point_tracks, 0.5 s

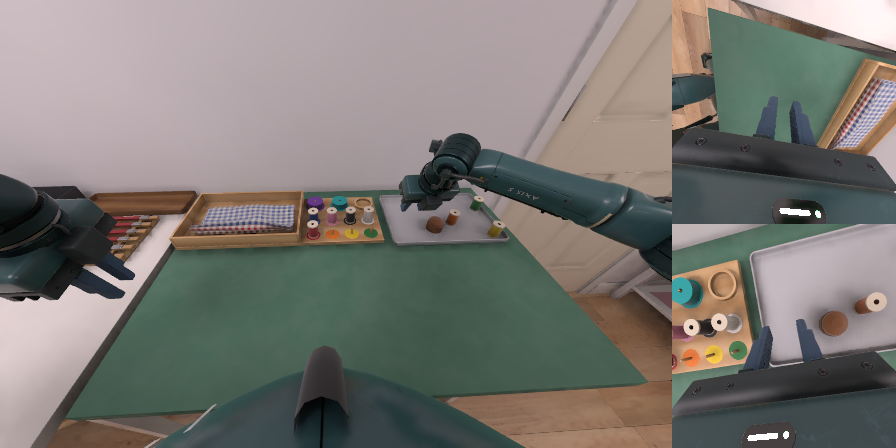R 198 -46 578, -3 32 95, 100 -6 5, 34. L -324 87 332, -1 64 77, -4 -77 64, 18. Base. Camera 437, 0 -75 -66
0: (431.9, 182.2, 0.465)
1: (401.3, 205.6, 0.577)
2: (421.7, 204.5, 0.580)
10: (33.0, 232.5, 0.240)
11: (123.5, 270.3, 0.344)
12: (108.4, 294.4, 0.319)
base: (0.000, 0.000, 0.000)

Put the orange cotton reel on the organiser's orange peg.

0: (466.5, 181.1, 0.483)
1: (430.6, 203.9, 0.596)
2: (450.3, 203.0, 0.598)
10: (33.2, 232.4, 0.240)
11: (123.5, 270.2, 0.344)
12: (108.5, 294.4, 0.320)
